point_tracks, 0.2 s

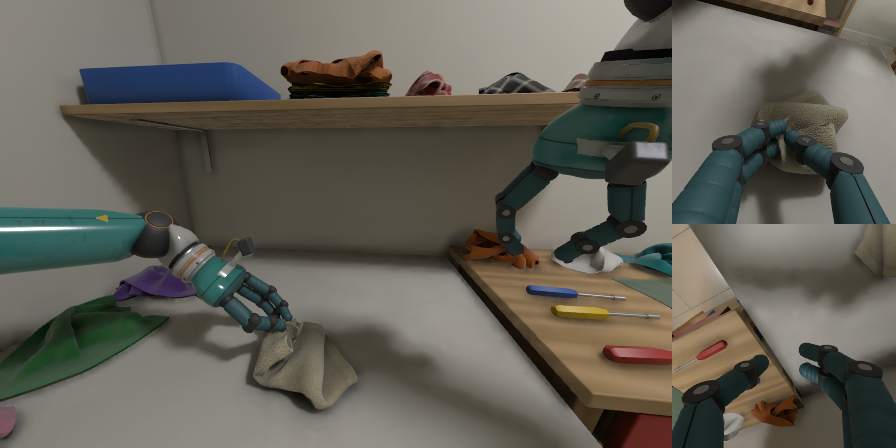R 242 23 265, 3 84 54, -88 -23 41, 31, tips 0 -24 145, 12 23 146, -12 23 146. L -96 161 374, 77 62 15, 4 19 -98, 0, tips 0 8 145, 12 -5 147, -12 -7 147. Base. Head 3 17. Camera 1085, 0 -96 -30
0: (602.5, 136.1, 0.200)
1: (568.0, 248.9, 0.254)
2: (514.1, 237.3, 0.275)
3: (0.000, -0.024, 0.145)
4: (0.012, 0.023, 0.146)
5: (-0.012, 0.023, 0.146)
10: (216.7, 277.5, 0.356)
11: (276.4, 323.4, 0.364)
12: (278.9, 316.0, 0.383)
13: (0.000, 0.008, 0.145)
14: (0.012, -0.005, 0.147)
15: (-0.012, -0.007, 0.147)
base: (0.000, 0.000, 0.000)
head: (0.052, 0.300)

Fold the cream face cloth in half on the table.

0: (602.2, 136.5, 0.200)
1: (567.6, 249.1, 0.255)
2: (514.2, 237.6, 0.275)
4: (0.012, 0.023, 0.147)
10: (206.1, 281.4, 0.359)
11: (265.9, 326.4, 0.367)
12: (269.0, 319.0, 0.386)
13: (0.000, -0.025, 0.122)
14: (0.012, 0.021, 0.131)
15: (-0.012, 0.022, 0.131)
head: (0.054, 0.301)
